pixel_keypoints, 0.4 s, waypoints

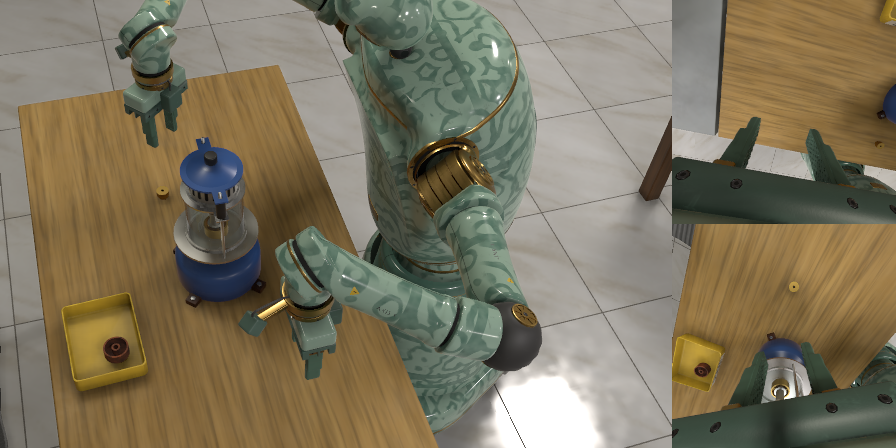R -311 -165 1605, -4 66 75, 54 -62 57, 41. L -43 184 1287, -5 65 76, -31 -73 61, 55. Base. Camera 1361, 5 -66 -75

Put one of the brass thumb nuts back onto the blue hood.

R315340585308418584335398577 L471617500 B500500500
